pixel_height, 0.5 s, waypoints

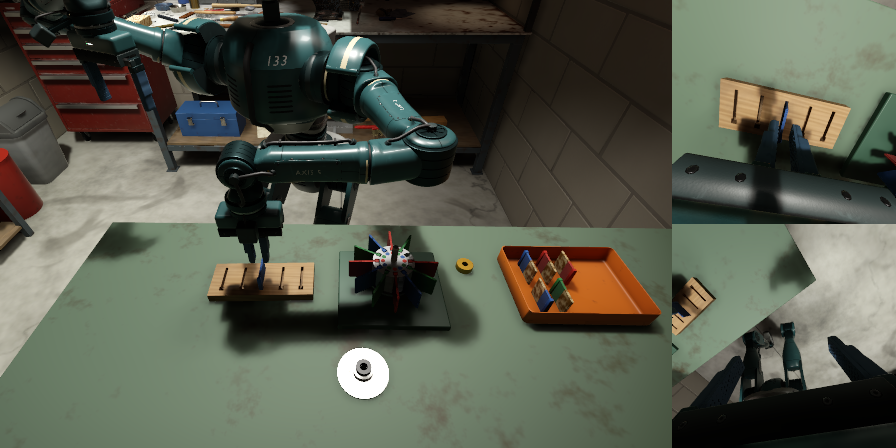R -418 289 685, 0 100 0, -91 0 41, 110. L -154 516 473, 0 100 0, 100 0 1, 16. Base. Camera 598, 0 67 74, 100 0 0

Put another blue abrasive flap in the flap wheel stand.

R125098309 L261267043500500500500 B500500500
